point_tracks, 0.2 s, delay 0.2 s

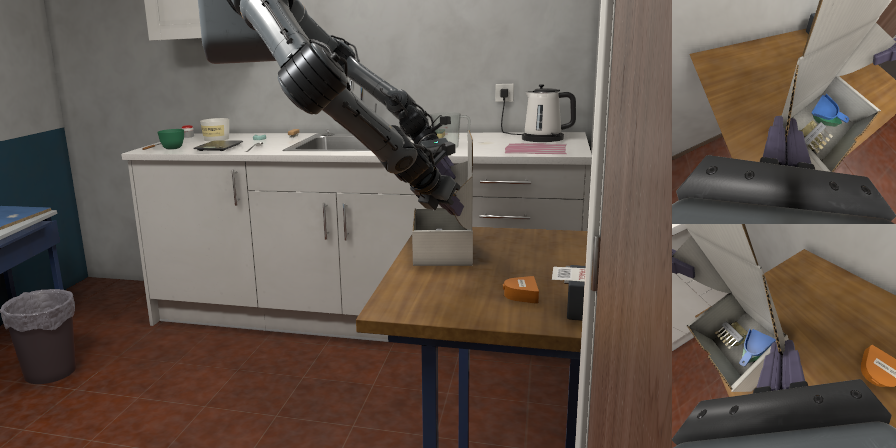R 279 -37 1566, 59 45 67, 68 18 -72, 6. L 322 -130 1846, 46 77 -43, -83 19 -53, 6. Base. Camera 572, -5 -96 -28
0: (428.7, 181.9, 1.486)
1: (449.7, 206.2, 1.575)
2: (458.7, 208.0, 1.557)
10: (429.0, 144.4, 1.898)
11: (448.1, 176.6, 1.839)
12: (455.1, 175.1, 1.853)
base: (0.000, 0.000, 0.000)

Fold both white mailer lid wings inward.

0: (414.0, 178.3, 1.528)
1: (445.4, 204.2, 1.594)
2: (450.3, 206.0, 1.576)
10: (418.7, 146.9, 1.868)
11: (445.9, 177.8, 1.825)
12: (449.7, 176.3, 1.841)
